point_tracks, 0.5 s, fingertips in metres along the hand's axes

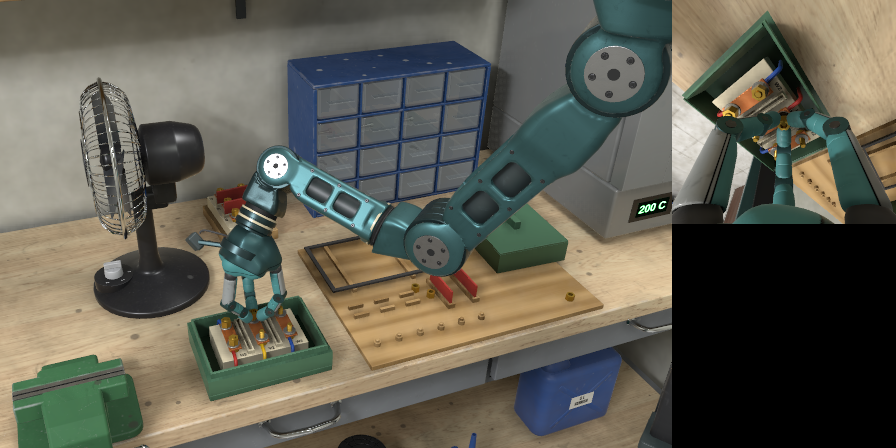R -133 141 1204, -1 85 53, 69 -37 62, 9, tips 0 -13 151, 11 6 150, -11 6 152. Base. Camera 833, 2 -85 -53
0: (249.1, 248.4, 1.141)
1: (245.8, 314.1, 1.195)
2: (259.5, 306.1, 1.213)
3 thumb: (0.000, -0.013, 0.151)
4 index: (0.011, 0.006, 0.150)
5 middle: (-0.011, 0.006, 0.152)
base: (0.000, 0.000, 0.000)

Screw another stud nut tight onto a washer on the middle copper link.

0: (249.0, 247.8, 1.139)
1: (242.0, 312.5, 1.196)
2: (262.7, 306.6, 1.209)
3 thumb: (0.000, -0.017, 0.151)
4 index: (0.014, 0.008, 0.151)
5 middle: (-0.013, 0.007, 0.152)
